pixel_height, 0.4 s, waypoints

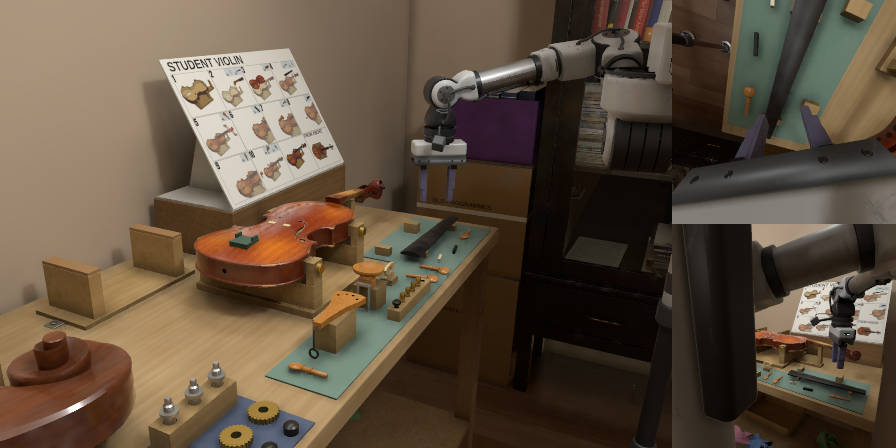R 221 381 1295, 0 100 -1, -100 0 -6, 46. Base. Camera 464, 0 33 95, 100 0 0

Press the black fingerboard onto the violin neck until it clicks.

R443206051500559500500 B500500500
